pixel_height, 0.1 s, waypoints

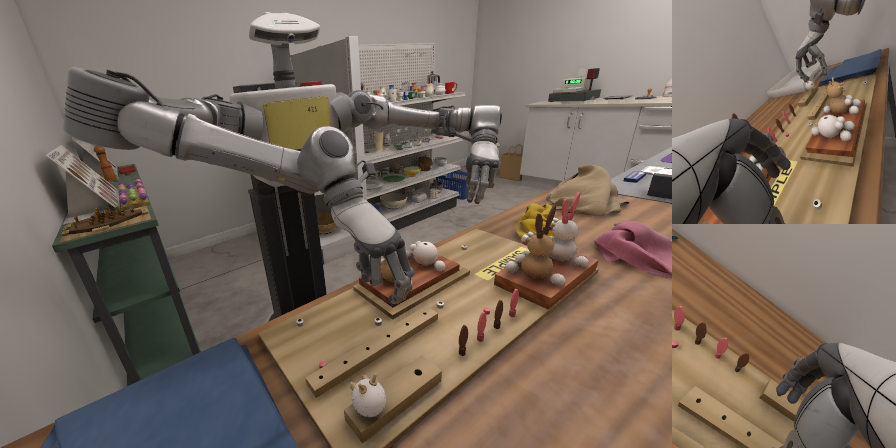R 49 306 447, 1 100 1, 55 1 -83, 58, tips 13 14 134, 26 88 135, 7 88 136, -11 44 71. L 337 296 811, -21 97 -15, 17 19 97, 64, tips 12 -11 134, 25 -91 135, 7 -91 135, -11 -43 71. Base. Camera 441, -4 39 92, 100 9 0

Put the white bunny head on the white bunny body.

R375307128499535501501t500500500i500500500m500501500r500500500 L470194145500500500499t500500500i501500500m500500500r500500500 B500500500
